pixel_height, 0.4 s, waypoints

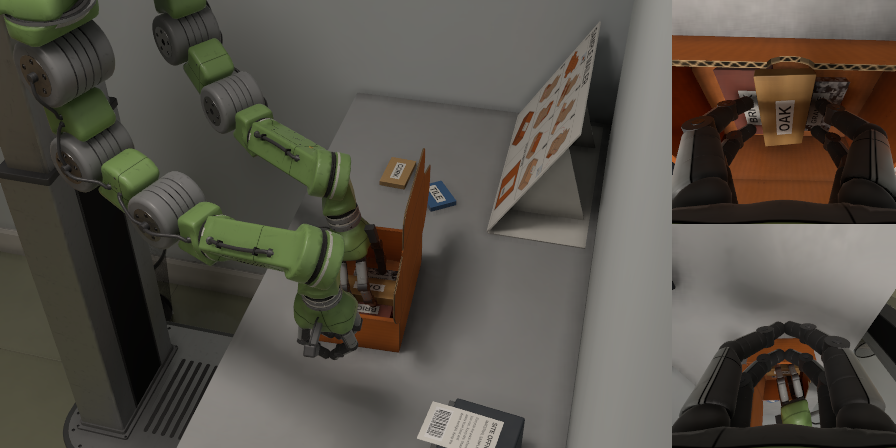R -53 1120 1025, 6 97 25, -97 0 23, 0, tips 18 -6 146, 18 7 146, -18 7 146, -18 -6 146. L 6 1213 1250, 24 97 -6, 24 1 97, 68, tips 18 42 146, 18 -42 147, -18 -42 147, -18 42 147. Base. Camera 1253, -3 65 76, 100 4 0

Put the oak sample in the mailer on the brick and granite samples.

R331338142t500503499i500497498m500497499r500503498 L366281048501500500503t500500500i500497501m500500500r500500500 B500500500
